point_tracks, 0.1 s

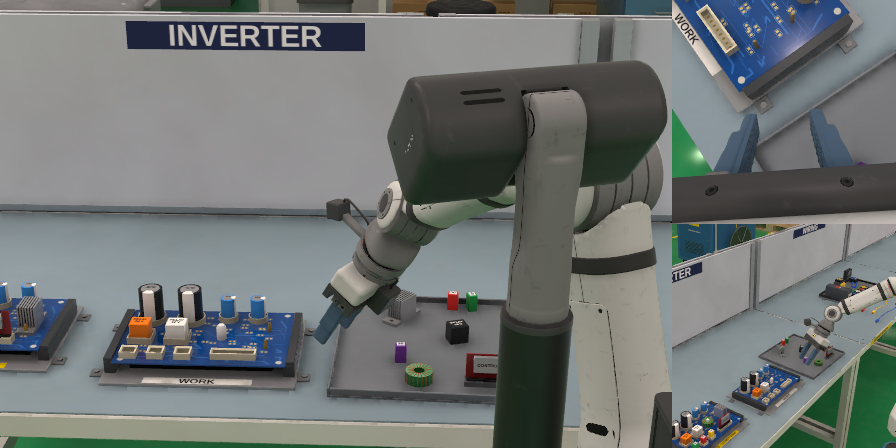R -2 138 1492, -43 68 59, 57 -31 76, 45. Camera 1578, 0 -92 -38
0: (373.0, 266.3, 1.421)
1: (319.7, 333.9, 1.467)
2: (346.8, 315.7, 1.517)

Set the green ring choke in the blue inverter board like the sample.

0: (411.8, 277.0, 1.401)
1: (358.5, 341.5, 1.458)
2: (390.8, 325.2, 1.501)
